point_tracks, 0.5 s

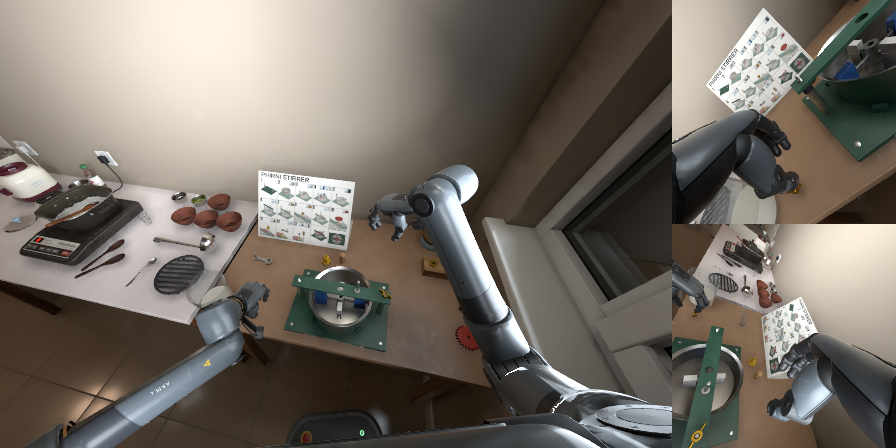R 134 17 609, 0 69 72, -70 -52 49, 44, tips 17 16 124, 26 77 125, 6 77 125, -13 40 67. L -242 256 703, -12 63 77, -21 74 -64, 34, tips 17 -22 123, 26 -72 124, 6 -72 124, -13 -40 66. Base. Head -4 46. Camera 799, 0 -69 -72
0: (392.6, 194.8, 0.522)
1: (393.9, 235.7, 0.594)
2: (375.0, 223.2, 0.625)
3: (0.017, 0.016, 0.124)
4: (0.026, 0.077, 0.125)
5: (0.006, 0.077, 0.125)
6: (-0.013, 0.040, 0.067)
10: (251.5, 289.2, 0.611)
11: (254.0, 313.2, 0.685)
12: (261.5, 296.6, 0.720)
13: (0.017, -0.022, 0.123)
14: (0.026, -0.072, 0.124)
15: (0.006, -0.072, 0.124)
16: (-0.013, -0.040, 0.066)
base: (0.000, 0.000, 0.000)
head: (-0.072, 0.802)

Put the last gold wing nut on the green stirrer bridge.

0: (392.7, 194.9, 0.522)
1: (394.0, 235.8, 0.594)
2: (375.1, 223.2, 0.625)
10: (235.5, 291.6, 0.656)
11: (239.0, 313.7, 0.730)
12: (245.5, 297.8, 0.765)
14: (0.025, -0.072, 0.124)
16: (-0.013, -0.041, 0.066)
